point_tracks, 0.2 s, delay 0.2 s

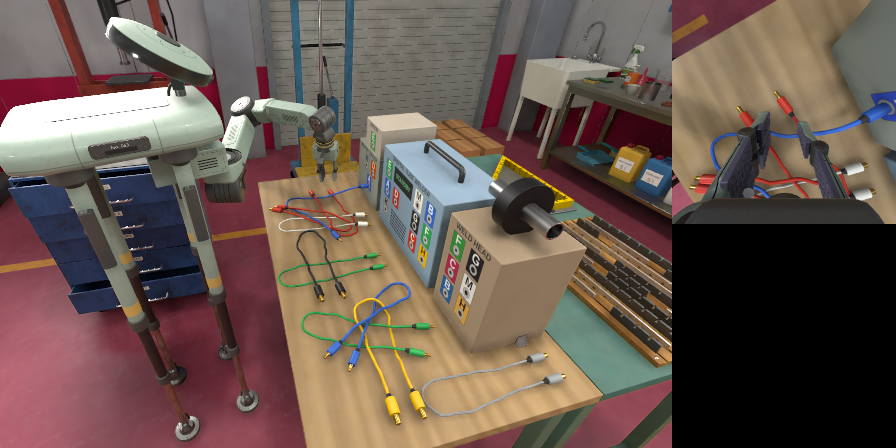R -29 -185 1362, 6 65 76, 97 13 -20, 35. Base. Camera 1549, 0 -82 -57
0: (324.7, 149.3, 1.271)
1: (320.5, 173.8, 1.367)
2: (334.4, 175.4, 1.356)
base: (0.000, 0.000, 0.000)

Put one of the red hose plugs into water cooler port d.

0: (314.4, 154.1, 1.293)
1: (306.3, 179.8, 1.376)
2: (320.1, 177.8, 1.390)
